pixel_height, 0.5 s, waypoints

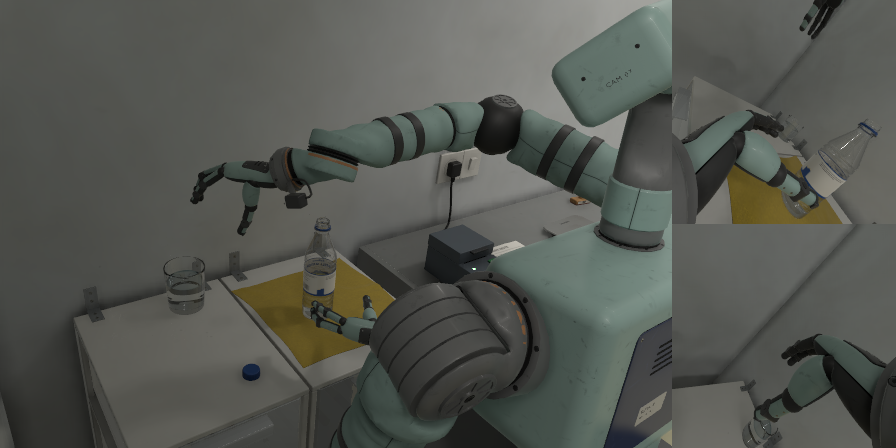R -148 398 785, -45 89 6, -85 -44 29, 71, tips 12 -2 105, 18 81 105, 3 80 106. L 52 608 865, -37 3 93, 93 2 37, 81, tips 12 11 103, 18 -89 104, 3 -90 105. Camera 708, 3 46 89, 100 -7 0

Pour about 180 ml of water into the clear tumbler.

done
